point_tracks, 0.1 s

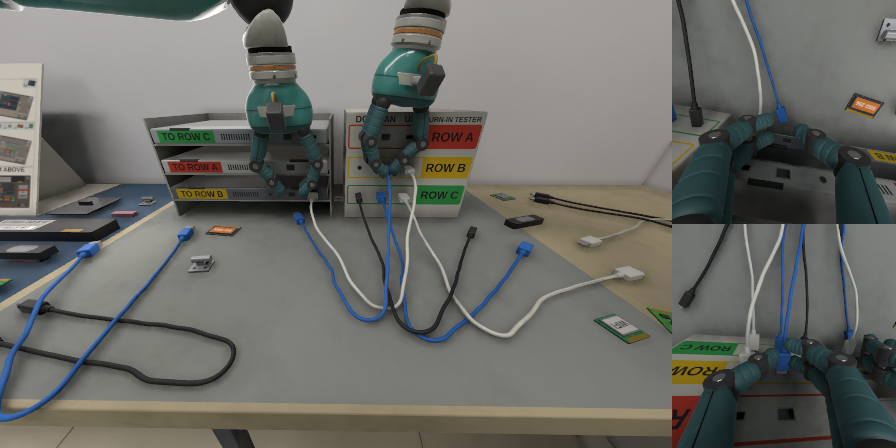R 81 -93 358, -11 84 53, -98 -2 -18, 5, tips 0 -13 144, 12 8 146, -12 11 147. L -74 -64 374, 3 82 57, -99 9 -7, 21, tips 0 20 146, 12 -19 147, -12 -19 147. Base. Head 0 29. Camera 198, 0 -88 -48
0: (406.9, 75.7, 0.295)
1: (393.2, 165.5, 0.361)
2: (378.4, 164.5, 0.356)
3: (0.000, -0.013, 0.144)
4: (0.012, 0.008, 0.146)
5: (-0.012, 0.011, 0.147)
10: (277.8, 104.2, 0.306)
11: (278.1, 185.9, 0.373)
12: (303.1, 184.0, 0.376)
13: (0.000, 0.020, 0.146)
14: (0.012, -0.019, 0.147)
15: (-0.012, -0.019, 0.147)
base: (0.000, 0.000, 0.000)
head: (0.001, 0.499)

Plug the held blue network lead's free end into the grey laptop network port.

0: (406.2, 75.8, 0.299)
1: (391.2, 164.1, 0.366)
2: (379.6, 163.3, 0.362)
3: (0.000, 0.018, 0.125)
4: (0.012, -0.016, 0.132)
5: (-0.012, -0.017, 0.132)
10: (277.9, 104.8, 0.308)
11: (278.2, 186.0, 0.374)
12: (303.1, 184.2, 0.377)
13: (0.000, 0.020, 0.145)
14: (0.012, -0.019, 0.146)
15: (-0.012, -0.018, 0.146)
head: (-0.001, 0.499)
